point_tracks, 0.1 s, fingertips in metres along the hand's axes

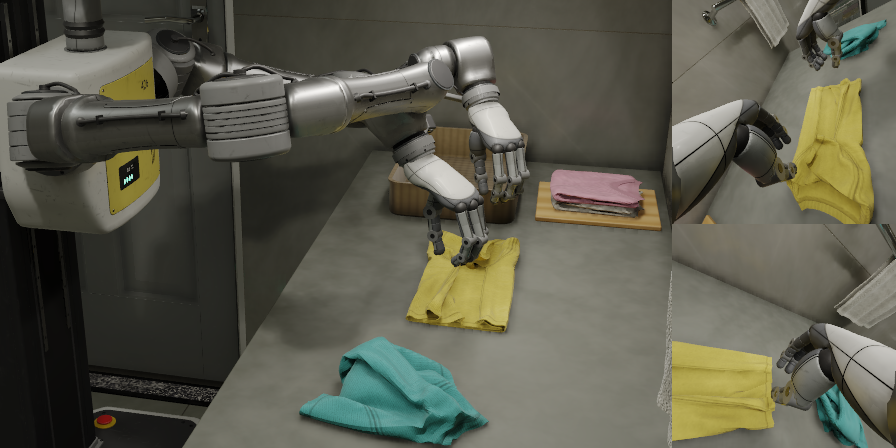R 176 38 1509, 0 92 38, 76 24 -60, 30, tips 15 27 134, 25 74 135, 7 74 135, -11 74 131. L 263 -55 1708, 1 94 34, -43 -30 85, 30, tips 15 -28 134, 24 -74 135, 6 -74 135, -11 -74 131. Base. Camera 726, 0 -92 -38
0: (455.5, 173.1, 1.463)
1: (438.5, 244.3, 1.524)
2: (466.3, 253.0, 1.494)
3 thumb: (0.015, 0.027, 0.134)
4 index: (0.025, 0.074, 0.135)
5 middle: (0.007, 0.074, 0.135)
6 ring: (-0.011, 0.074, 0.131)
10: (492.6, 121.6, 1.667)
11: (481.6, 186.4, 1.729)
12: (498.3, 194.6, 1.686)
13 thumb: (0.015, -0.028, 0.134)
14 index: (0.024, -0.074, 0.135)
15 middle: (0.006, -0.074, 0.135)
16 ring: (-0.011, -0.074, 0.131)
base: (0.000, 0.000, 0.000)

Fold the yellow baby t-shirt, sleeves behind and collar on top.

0: (457.3, 177.6, 1.466)
1: (441.9, 248.3, 1.528)
2: (466.8, 258.1, 1.493)
3 thumb: (0.015, 0.028, 0.134)
5 middle: (0.006, 0.074, 0.135)
10: (488.9, 124.8, 1.678)
11: (479.0, 189.6, 1.739)
12: (493.0, 197.7, 1.694)
13 thumb: (0.015, -0.027, 0.134)
16 ring: (-0.011, -0.075, 0.131)
